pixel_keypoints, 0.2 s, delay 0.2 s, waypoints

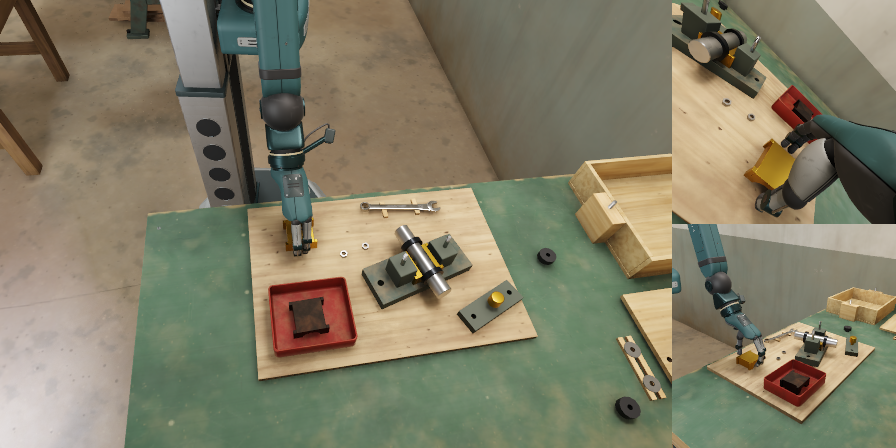R -71 12 824, -6 57 82, 16 82 -56, 73, tips 15 3 124, 21 91 125, 4 91 125. Base. Camera 725, 7 -57 -82

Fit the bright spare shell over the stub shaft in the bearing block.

R463449499461483494466532504t500508500i500491500m500492500 B500500500
